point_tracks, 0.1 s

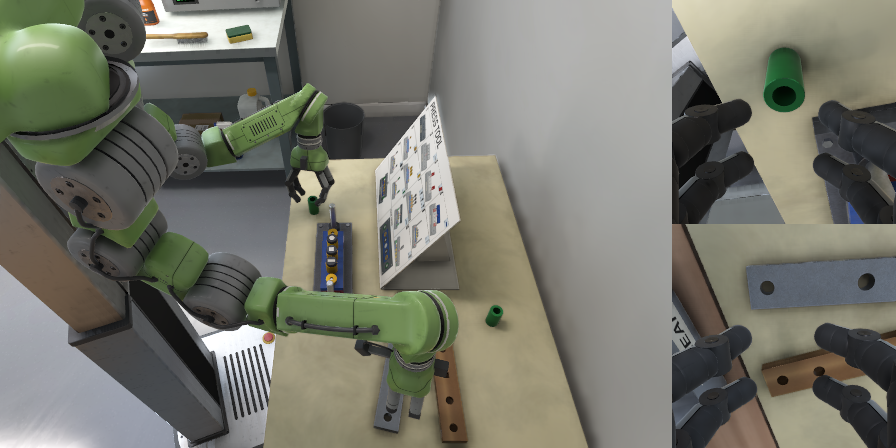R 124 287 764, 5 64 77, 27 -75 60, 37, tips 18 -27 147, 18 26 147, -18 26 147, -18 -26 146. L -70 -75 1166, -2 81 59, 96 18 -22, 39, tips 19 28 147, 18 -27 146, -18 -27 146, -18 28 147. Base. Camera 927, -5 -64 -77
0: (411.5, 360.1, 0.672)
1: (403.0, 403.4, 0.747)
2: (408.7, 371.6, 0.781)
3: (0.018, -0.027, 0.147)
4: (0.018, 0.026, 0.147)
5: (-0.018, 0.026, 0.147)
6: (-0.018, -0.026, 0.146)
10: (308.4, 154.5, 1.096)
11: (319.5, 197.0, 1.160)
12: (298.5, 193.2, 1.173)
13: (0.019, 0.028, 0.147)
14: (0.018, -0.027, 0.146)
15: (-0.018, -0.027, 0.146)
16: (-0.018, 0.028, 0.147)
base: (0.000, 0.000, 0.000)

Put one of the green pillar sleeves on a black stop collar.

0: (411.5, 360.0, 0.672)
1: (403.1, 403.3, 0.747)
2: (408.7, 371.6, 0.782)
3: (0.018, -0.026, 0.147)
4: (0.018, 0.027, 0.147)
10: (309.0, 157.6, 1.104)
11: (320.0, 199.6, 1.168)
12: (299.1, 195.9, 1.181)
13: (0.019, 0.028, 0.146)
14: (0.018, -0.028, 0.146)
16: (-0.018, 0.027, 0.146)
